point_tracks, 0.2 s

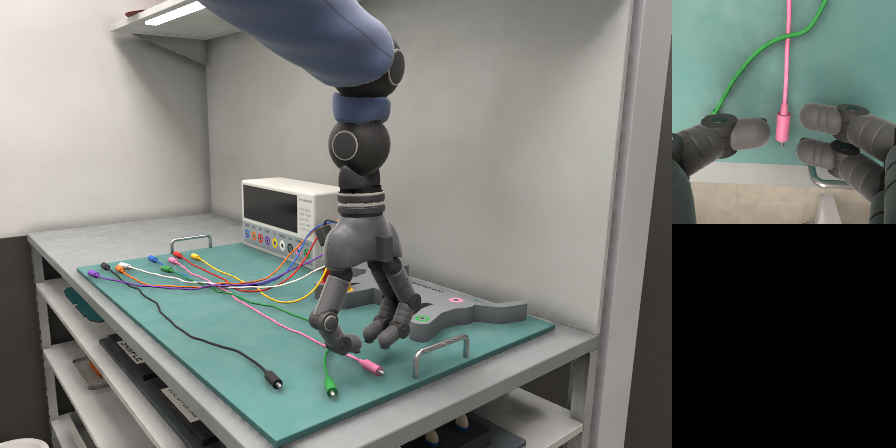R 39 161 720, 4 99 16, 79 -13 60, 20, tips 0 -22 159, 15 21 160, -15 21 160. Base. Camera 1230, 0 -98 -19
0: (362.0, 256.3, 0.701)
1: (353.2, 349.5, 0.708)
2: (376.3, 341.4, 0.732)
3: (0.000, -0.022, 0.159)
4: (0.015, 0.021, 0.160)
5: (-0.015, 0.021, 0.160)
base: (0.000, 0.000, 0.000)

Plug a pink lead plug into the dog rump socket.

0: (362.4, 257.0, 0.704)
1: (353.9, 350.5, 0.707)
2: (376.8, 342.8, 0.732)
3: (0.000, -0.023, 0.159)
5: (-0.015, 0.021, 0.161)
